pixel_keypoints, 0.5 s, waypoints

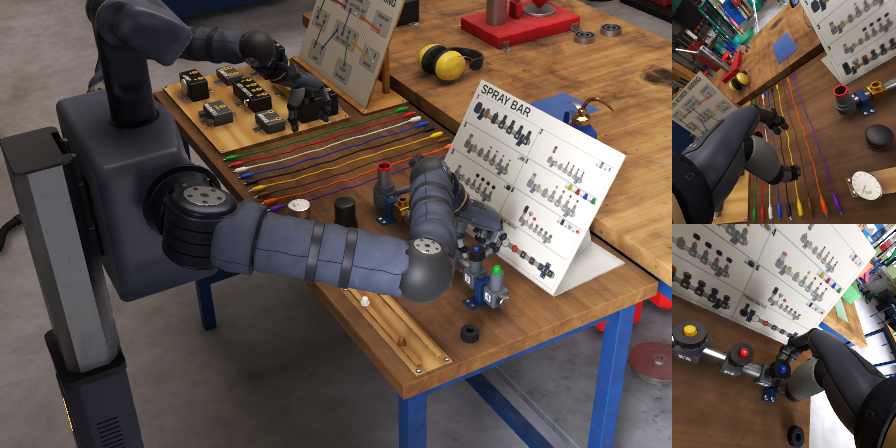R 268 51 1772, 4 83 55, 95 -21 25, 26, tips 15 27 124, 25 68 125, 6 67 125, -10 43 56, -22 42 51. L -58 -227 2033, 5 83 55, -79 37 -48, 60, tips 15 -9 124, 24 -84 125, 6 -85 126, -10 -40 66, -21 -39 60. Base. Camera 1985, -5 -83 -55

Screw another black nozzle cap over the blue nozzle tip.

R642460501632535509646543492t501512497i499495499m500494498r500500500l500500500 L469269500460352501486337499t500500500i500500500m500500500r500500500l499500499 B500500500
